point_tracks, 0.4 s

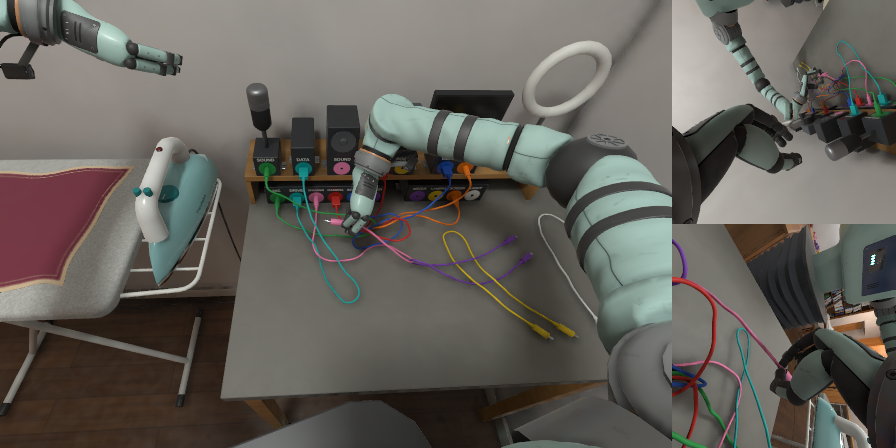R 18 4 611, -41 55 72, -13 75 -65, 0, tips 15 31 90, 17 45 92, 6 38 52. L -244 -232 457, 43 -23 87, -85 -44 30, 20, tips 13 -23 105, 18 -55 105, 4 -56 105. Base. Head -19 46. Camera 607, 3 -61 -79
0: (376.6, 184.5, 0.525)
1: (345.3, 221.0, 0.618)
2: (344.1, 228.9, 0.605)
3: (0.015, 0.031, 0.090)
4: (0.017, 0.045, 0.092)
5: (0.006, 0.038, 0.052)
10: (65.4, 36.9, 0.352)
11: (154.2, 56.3, 0.463)
12: (173.4, 64.3, 0.451)
13: (0.013, -0.023, 0.105)
14: (0.018, -0.055, 0.105)
15: (0.004, -0.056, 0.105)
base: (0.000, 0.000, 0.000)
head: (-0.332, 0.811)

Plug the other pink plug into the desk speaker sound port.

0: (370.7, 176.3, 0.535)
1: (346.7, 207.0, 0.640)
2: (341.1, 213.1, 0.629)
3: (0.016, 0.036, 0.088)
4: (0.017, 0.040, 0.089)
5: (0.006, 0.038, 0.053)
10: (65.8, 37.0, 0.352)
11: (154.4, 56.4, 0.463)
12: (173.8, 64.5, 0.451)
14: (0.018, -0.056, 0.106)
